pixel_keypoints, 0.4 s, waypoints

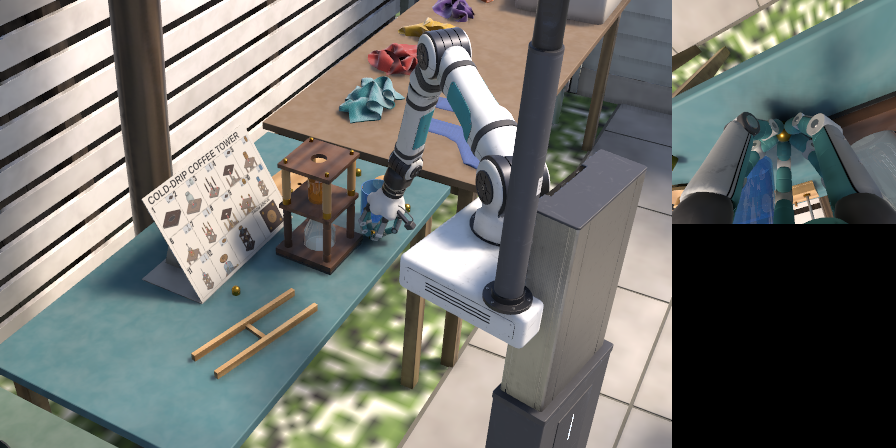R 102 21 2373, -30 70 65, -91 -42 4, 14, tips 0 -15 145, 14 -5 145, 9 12 145, -9 12 146, -15 -5 146. Base. Camera 1438, 0 -81 -59

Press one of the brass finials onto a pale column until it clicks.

R551460498540509498533504498t500519488i473509479m484479481r516476480l527509479
